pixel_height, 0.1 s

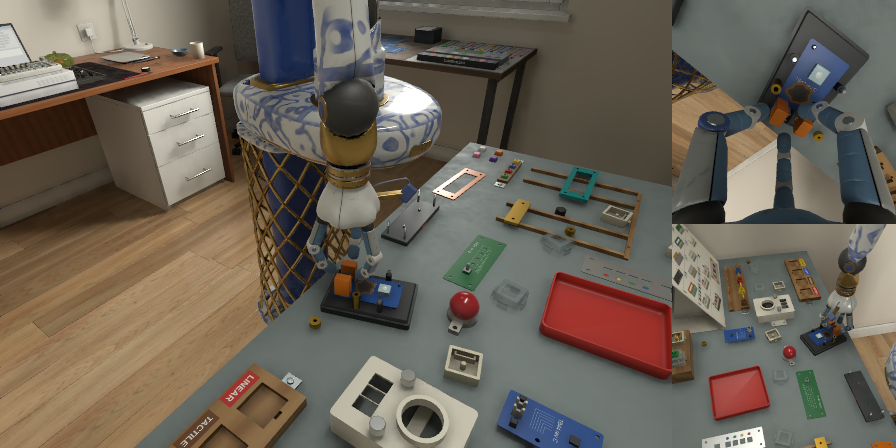R 12 418 514, 0 100 1, -31 1 -95, 39, tips 0 -28 146, 23 14 146, -24 14 146. Base. Camera 480, -1 56 83, 100 2 0

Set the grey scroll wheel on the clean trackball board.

R347269046500499500501t500500500i500500500m500500500 B500500500
